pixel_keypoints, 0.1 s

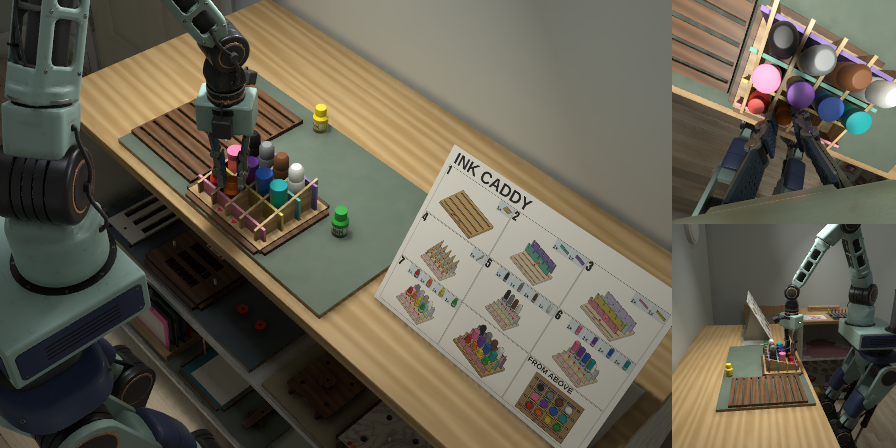R -188 -87 1501, -4 69 72, 99 11 -5, 21. Base. Camera 1910, 5 -70 -71

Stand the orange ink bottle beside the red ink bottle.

R392351501381425501410430500
